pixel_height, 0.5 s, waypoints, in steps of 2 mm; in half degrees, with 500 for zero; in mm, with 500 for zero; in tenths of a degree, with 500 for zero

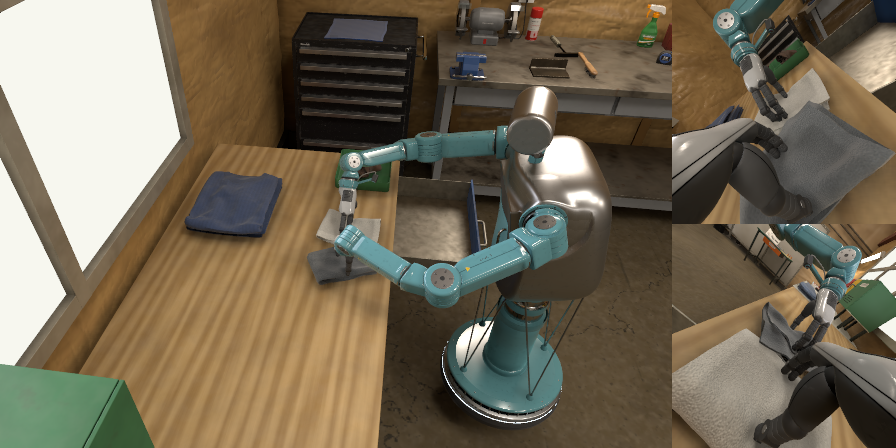R 49 1131 1342, -1 100 -5, -20 -5 -98, 76, tips 16 2 124, 21 93 125, 4 93 125. L 34 1131 1172, -1 100 4, 24 4 -97, 70, tips 15 -4 124, 21 -89 126, 4 -89 125. Base. Camera 1979, 0 64 77, 100 -1 0

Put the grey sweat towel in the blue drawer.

R347227422500500500502t498498500i499499500m501500501 L343262421500500500501t500500500i500500500m501499501 B500500500
